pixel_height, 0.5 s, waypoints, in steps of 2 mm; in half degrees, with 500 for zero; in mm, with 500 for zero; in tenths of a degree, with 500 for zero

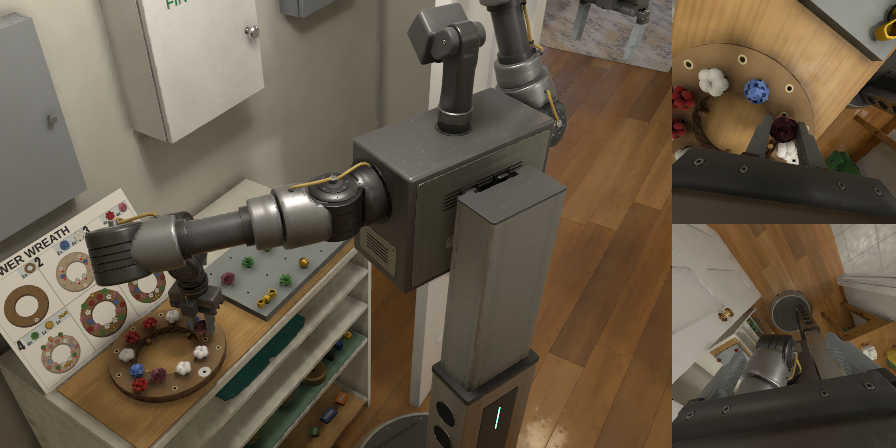R 525 545 1265, -10 99 -4, 61 3 -79, 110. L -343 1119 1048, 0 100 0, 96 0 -29, 33. Base. Camera 2031, -2 62 79, 100 3 0

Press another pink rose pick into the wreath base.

R602042743 L202330449500500500467 B500500500
